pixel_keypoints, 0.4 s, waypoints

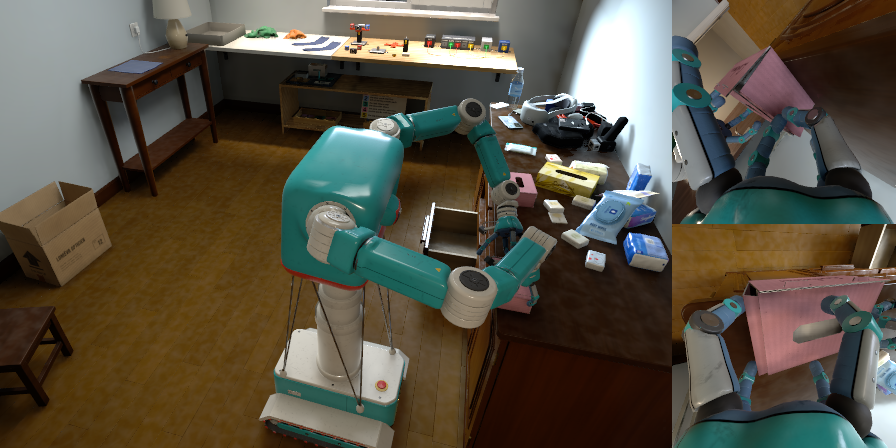R 492 173 1226, 8 58 81, 86 -45 23, 100, tips 0 -57 123, 57 0 123, 0 57 123, -57 0 123. L 534 102 1360, -5 94 -33, 3 34 94, 0, tips 0 6 123, 94 0 110, 0 -5 122, -58 0 123. Base. Camera 924, 0 -82 -58

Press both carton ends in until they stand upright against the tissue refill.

R688555506660603506692573505t500505500i500500500m500499500r505500501 L669495494670552497673549490t500499499i499500500m500498502r500500500 B500500500
